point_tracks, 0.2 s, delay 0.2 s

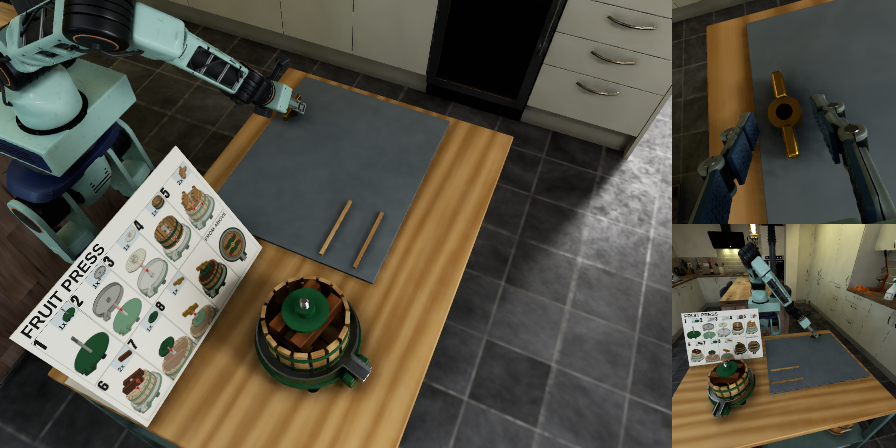R -123 -309 1351, 24 -6 97, 93 31 -21, 56. Base. Camera 1867, 0 -57 -82
0: (271.0, 95.4, 1.234)
1: (274.2, 99.8, 1.359)
2: (300.9, 107.4, 1.343)
base: (0.000, 0.000, 0.000)

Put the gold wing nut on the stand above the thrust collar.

0: (273.5, 96.9, 1.251)
1: (276.6, 101.1, 1.375)
2: (303.0, 108.7, 1.359)
